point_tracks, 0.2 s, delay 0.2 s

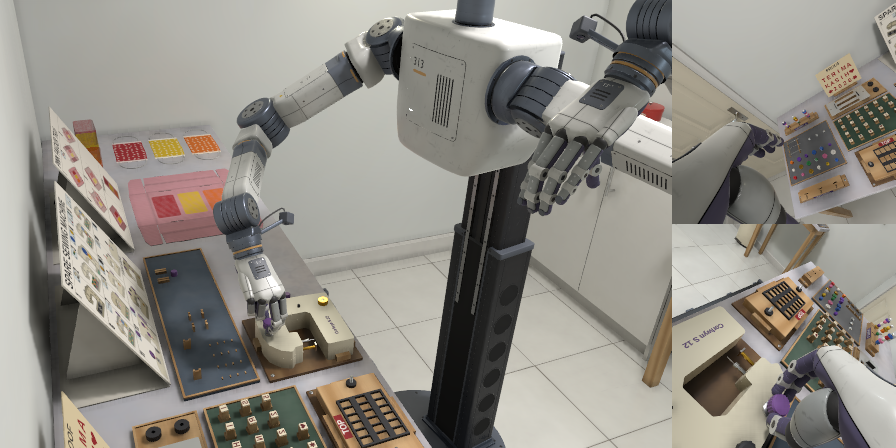R -132 192 1260, -5 87 49, 54 43 -72, 18, tips 16 31 124, 24 63 126, 7 64 126, -10 42 57, -22 41 51. L 278 -44 782, -4 88 48, 85 -22 48, 96, tips 15 12 123, 21 -106 124, 4 -106 125, -13 -107 122, -28 -104 102. Base. Camera 859, 4 -88 -48
0: (268.1, 269.2, 1.201)
1: (263.9, 314.7, 1.273)
2: (272.9, 325.1, 1.246)
3: (0.016, 0.031, 0.124)
4: (0.024, 0.063, 0.126)
5: (0.007, 0.064, 0.126)
6: (-0.010, 0.042, 0.057)
7: (-0.022, 0.041, 0.051)
10: (583.4, 92.2, 0.724)
11: (592.0, 178.6, 0.809)
12: (527.9, 196.9, 0.754)
13: (0.015, 0.012, 0.123)
14: (0.021, -0.106, 0.124)
15: (0.004, -0.106, 0.125)
16: (-0.013, -0.107, 0.122)
17: (-0.028, -0.104, 0.102)
base: (0.000, 0.000, 0.000)

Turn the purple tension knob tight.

0: (268.2, 269.3, 1.202)
1: (269.5, 316.8, 1.269)
2: (267.2, 323.8, 1.249)
3: (0.017, 0.043, 0.120)
4: (0.023, 0.056, 0.123)
5: (0.006, 0.057, 0.123)
6: (-0.010, 0.042, 0.056)
7: (-0.021, 0.041, 0.051)
10: (582.9, 92.5, 0.724)
11: (591.6, 178.9, 0.809)
12: (527.5, 197.3, 0.753)
